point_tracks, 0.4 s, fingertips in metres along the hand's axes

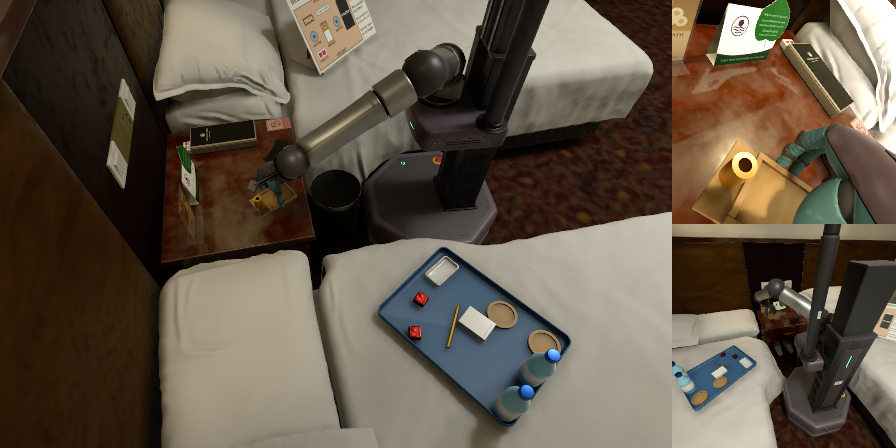R -179 -85 1172, 1 59 81, -62 -63 47, 67, tips 15 2 125, 24 84 125, 7 84 125, -10 43 56, -22 42 51. Base. Camera 1546, -1 -59 -80
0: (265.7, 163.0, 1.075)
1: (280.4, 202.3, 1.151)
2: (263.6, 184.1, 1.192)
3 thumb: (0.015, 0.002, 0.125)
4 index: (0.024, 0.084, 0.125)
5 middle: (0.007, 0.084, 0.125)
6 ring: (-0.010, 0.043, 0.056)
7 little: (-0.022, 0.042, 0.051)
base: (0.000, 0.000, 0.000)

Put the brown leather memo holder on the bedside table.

0: (240.3, 152.0, 1.145)
1: (250.3, 189.7, 1.222)
2: (245.5, 172.7, 1.262)
3 thumb: (0.016, 0.019, 0.125)
4 index: (0.023, 0.076, 0.125)
5 middle: (0.006, 0.076, 0.124)
6 ring: (-0.011, 0.043, 0.056)
